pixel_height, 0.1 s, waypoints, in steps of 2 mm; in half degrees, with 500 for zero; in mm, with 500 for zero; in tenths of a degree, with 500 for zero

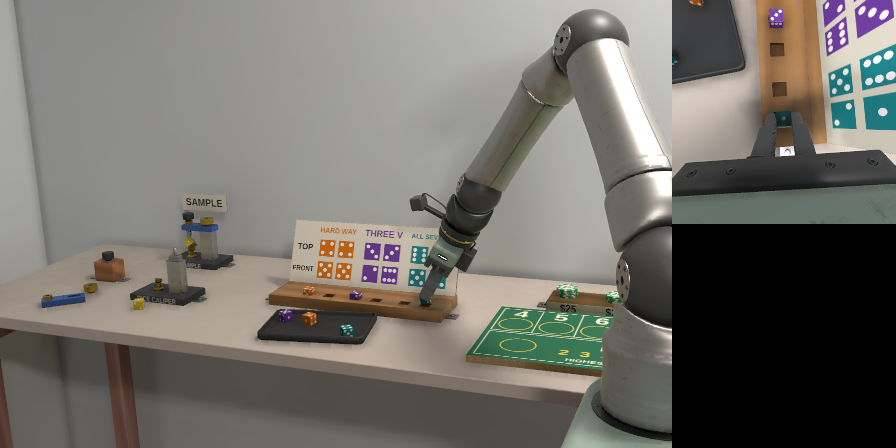R 144 522 1588, -37 87 31, 40 -15 91, 17. Base. Camera 1374, -1 24 97, 100 5 0

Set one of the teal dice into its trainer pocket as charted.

R425291424501500500483 B501500500
